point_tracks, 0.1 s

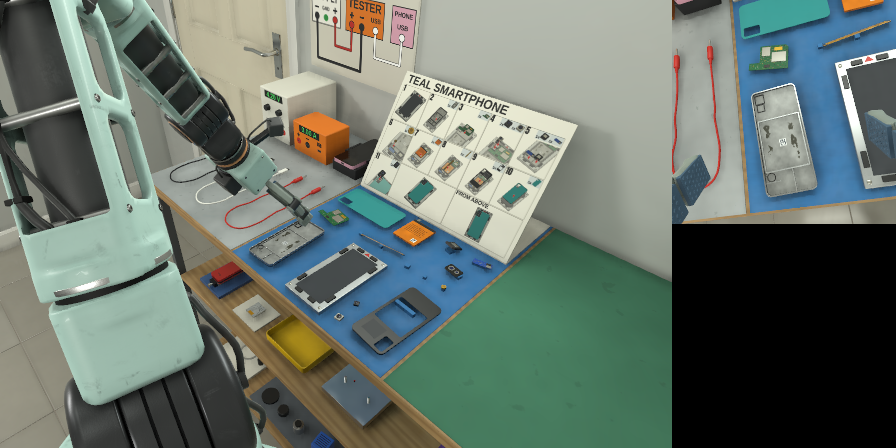R -108 -41 903, 32 40 86, 74 46 -49, 138. Base. Camera 647, 0 -80 -60
0: (249.5, 170.9, 0.800)
1: (252.2, 184.7, 0.942)
2: (307.9, 220.8, 0.864)
base: (0.000, 0.000, 0.000)

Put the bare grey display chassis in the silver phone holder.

0: (248.5, 180.8, 0.825)
1: (253.8, 193.5, 0.968)
2: (307.1, 228.0, 0.886)
